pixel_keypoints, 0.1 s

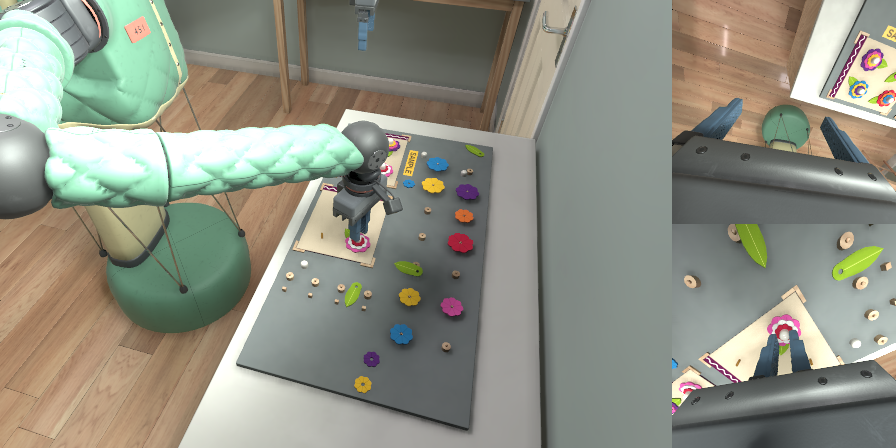R 46 14 934, 0 69 72, -62 57 -54, 16. L 79 -493 1208, 0 69 72, -21 71 -68, 110. Camera 739, 0 -69 -72

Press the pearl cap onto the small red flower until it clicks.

R524442500524504496518514505 L532147500525234500533202500
